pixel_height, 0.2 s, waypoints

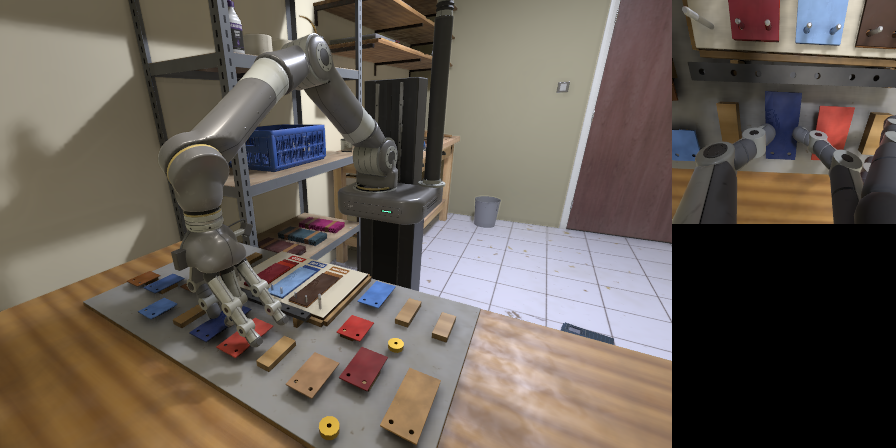R -229 362 509, 0 100 0, 85 0 -53, 23, tips 0 -24 176, 30 125 157, 0 22 179, -30 122 159. Base. Camera 408, -1 35 94, 100 3 0

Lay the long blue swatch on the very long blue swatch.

R220311047500500500497t500501499i500499501m500499499r500502498 B500500500
